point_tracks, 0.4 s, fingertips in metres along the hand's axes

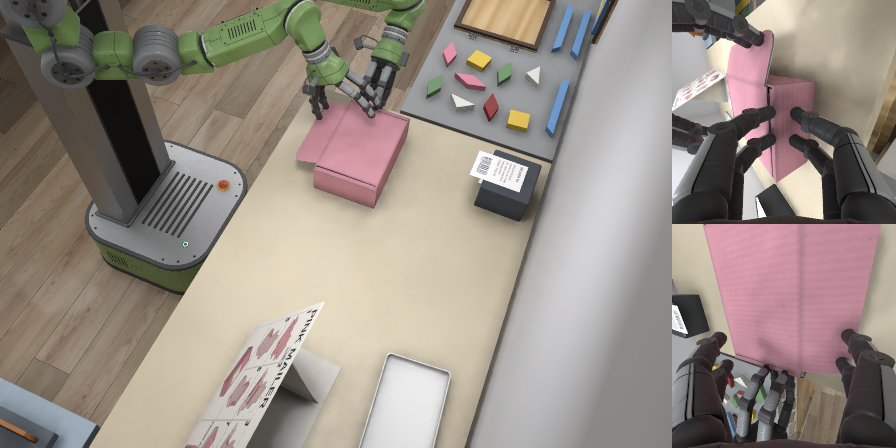R 25 -267 1435, 41 63 66, -82 -7 57, 126, tips 19 -72 147, 18 72 146, -18 72 146, -18 -72 146. L 87 -295 1497, -33 94 11, 23 -4 97, 15, tips 18 14 147, 18 -17 147, -18 -17 148, -18 14 146. Base. Camera 1179, 2 -53 -85
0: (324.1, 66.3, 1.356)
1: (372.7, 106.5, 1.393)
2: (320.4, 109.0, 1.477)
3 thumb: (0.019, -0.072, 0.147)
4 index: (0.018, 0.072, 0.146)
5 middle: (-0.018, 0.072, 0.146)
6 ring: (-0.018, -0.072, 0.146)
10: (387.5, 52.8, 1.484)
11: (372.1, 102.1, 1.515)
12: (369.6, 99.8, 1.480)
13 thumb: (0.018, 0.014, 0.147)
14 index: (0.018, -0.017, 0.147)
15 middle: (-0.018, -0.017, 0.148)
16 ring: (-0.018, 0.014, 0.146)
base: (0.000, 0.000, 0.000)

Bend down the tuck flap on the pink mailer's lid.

0: (324.8, 77.2, 1.383)
1: (372.4, 116.4, 1.420)
2: (321.1, 118.3, 1.503)
3 thumb: (0.019, -0.073, 0.147)
4 index: (0.018, 0.073, 0.146)
5 middle: (-0.018, 0.073, 0.146)
10: (386.3, 56.4, 1.492)
11: (370.3, 104.9, 1.517)
12: (368.9, 103.8, 1.498)
14 index: (0.018, 0.001, 0.141)
15 middle: (-0.018, 0.000, 0.142)
